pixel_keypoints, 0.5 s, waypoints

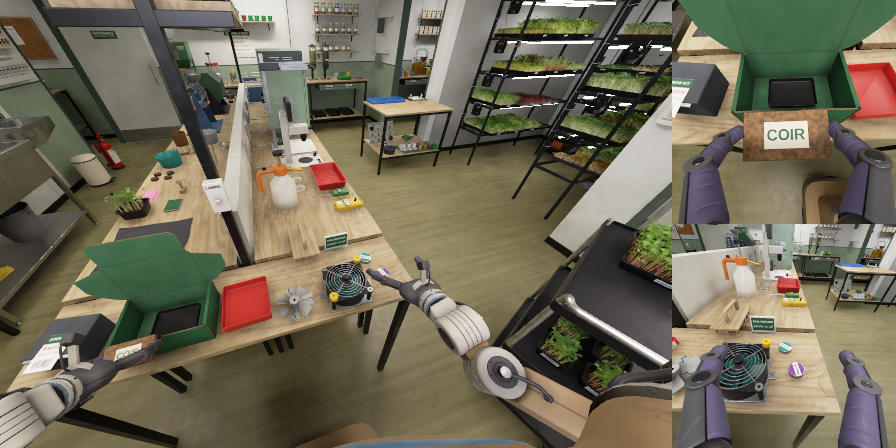R 166 118 625, -27 -32 91, 96 -19 22, 126, tips 0 -74 146, 0 74 147. L -472 291 504, -21 12 97, 95 -20 23, 95, tips 0 58 146, 0 -53 146. Base. Camera 1572, 0 -76 -65

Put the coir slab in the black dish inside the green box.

R584600500534571500581553500t500500500i500500500 L293636765343617701303632716t500489501i500517500 B500500500
